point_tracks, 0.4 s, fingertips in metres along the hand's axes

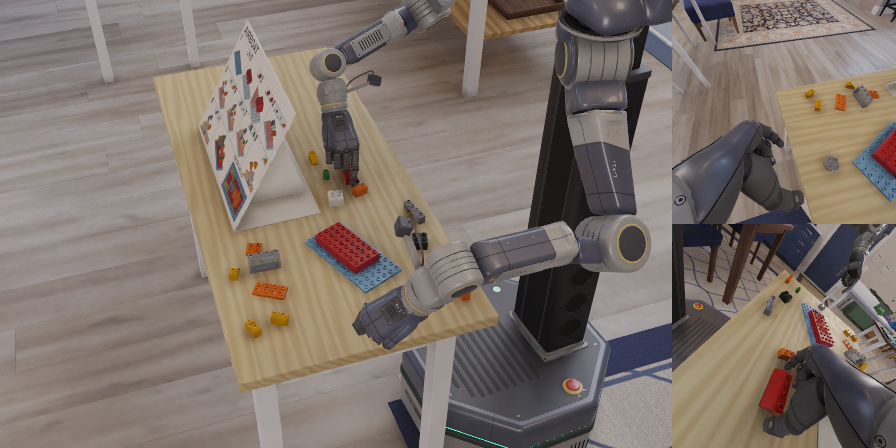R 27 -125 1806, 2 76 66, 24 63 -74, 53, tips 15 1 124, 15 93 126, 6 44 74, -10 40 66, -21 39 60. L 81 159 1337, 9 25 96, 88 -47 4, 47, tips 15 -4 124, 15 -89 125, 6 -43 74, -10 -40 66, -21 -39 60. Base. Camera 1111, -2 -75 -66
0: (346.4, 123.9, 1.727)
1: (342.8, 158.9, 1.833)
2: (350.9, 177.4, 1.779)
3 thumb: (0.015, 0.001, 0.124)
4 index: (0.015, 0.093, 0.126)
5 middle: (0.006, 0.044, 0.074)
6 ring: (-0.010, 0.040, 0.066)
7 little: (-0.021, 0.039, 0.060)
10: (381.0, 306.8, 1.221)
11: (400.6, 307.8, 1.338)
12: (365.7, 326.9, 1.335)
13 thumb: (0.015, -0.004, 0.124)
14 index: (0.015, -0.089, 0.125)
15 middle: (0.006, -0.043, 0.074)
16 ring: (-0.010, -0.040, 0.066)
17 little: (-0.021, -0.039, 0.060)
base: (0.000, 0.000, 0.000)

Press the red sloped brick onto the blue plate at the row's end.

0: (346.6, 123.8, 1.727)
1: (343.6, 160.2, 1.828)
2: (350.3, 175.8, 1.784)
3 thumb: (0.015, 0.012, 0.124)
4 index: (0.015, 0.083, 0.126)
10: (380.9, 306.6, 1.221)
11: (400.5, 307.7, 1.338)
12: (365.7, 326.8, 1.335)
13 thumb: (0.014, -0.004, 0.124)
17 little: (-0.021, -0.040, 0.059)
